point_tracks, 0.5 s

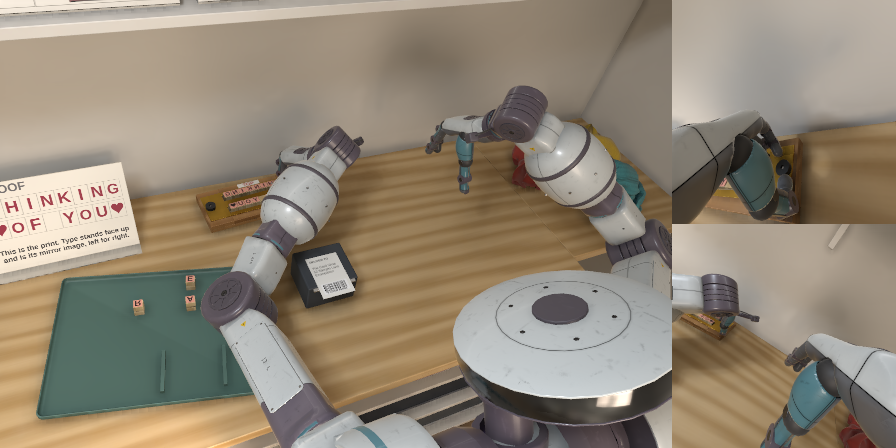R 261 -135 1242, -12 68 72, -39 -70 60, 119, tips 21 -14 152, 30 130 154, 6 130 155. L -109 -105 1454, -15 64 75, 79 54 -30, 20, tips 25 -30 133, 25 -86 135, 9 -55 93. Base. Camera 1018, 12 -68 -72
0: (462.3, 123.0, 1.155)
1: (463.2, 184.8, 1.200)
2: (432.3, 146.8, 1.283)
3: (0.021, -0.014, 0.152)
4: (0.030, 0.130, 0.154)
5: (0.006, 0.130, 0.155)
10: (299.4, 151.6, 1.364)
11: (300.5, 188.1, 1.448)
12: (289.2, 180.6, 1.460)
13: (0.025, -0.030, 0.133)
14: (0.025, -0.086, 0.135)
15: (0.009, -0.055, 0.093)
base: (0.000, 0.000, 0.000)

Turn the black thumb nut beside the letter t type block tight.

0: (462.1, 123.0, 1.154)
1: (463.0, 184.9, 1.199)
2: (432.1, 146.8, 1.282)
10: (300.3, 152.3, 1.367)
11: (298.7, 187.4, 1.453)
12: (290.8, 182.8, 1.459)
13: (0.024, -0.040, 0.134)
14: (0.026, -0.075, 0.135)
